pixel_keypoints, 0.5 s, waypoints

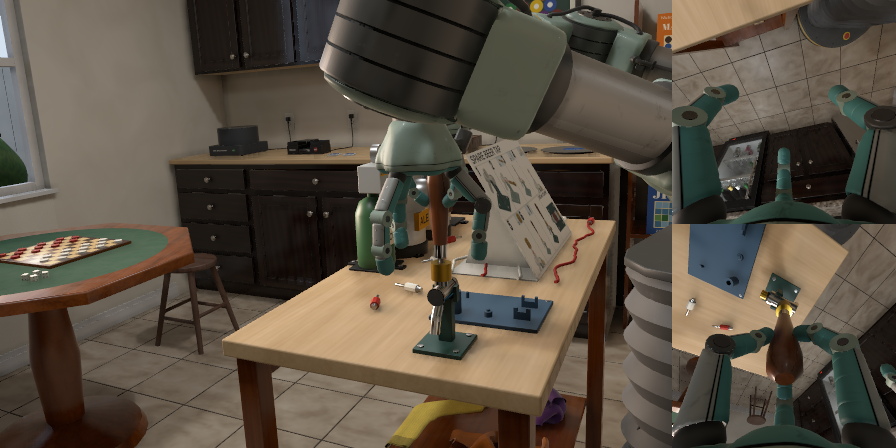R 155 -41 917, 7 98 21, -53 21 -82, 25, tips 0 -21 145, 20 9 145, -16 11 145. L 99 29 696, 7 98 21, 97 -1 -26, 110, tips 0 63 146, 55 -32 147, -55 -32 147. Base. Camera 411, -7 -97 -21

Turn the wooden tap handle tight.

R597339500606454502594462498t500497500i502502500m497501500 L580380500644535499527536501t500500500i500500500m500500500 B500500500
